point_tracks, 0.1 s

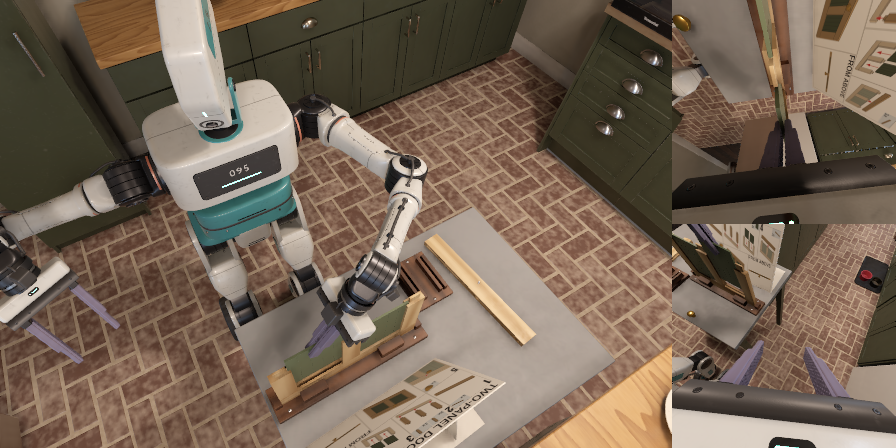R -473 226 845, 45 73 51, -62 67 -41, 74. L -47 264 913, -46 69 55, 48 72 -49, 5. Base. Camera 1171, -2 -56 -83
0: (45.0, 298.7, 0.784)
1: (113.7, 319.6, 0.865)
2: (72.8, 357.2, 0.826)
10: (339.4, 315.4, 0.846)
11: (315.5, 352.9, 0.907)
12: (310.2, 342.8, 0.919)
base: (0.000, 0.000, 0.000)

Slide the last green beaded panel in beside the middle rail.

0: (45.2, 298.7, 0.785)
1: (113.8, 319.6, 0.865)
2: (72.9, 357.2, 0.826)
10: (339.6, 320.8, 0.871)
11: (315.9, 356.1, 0.933)
12: (311.6, 347.9, 0.943)
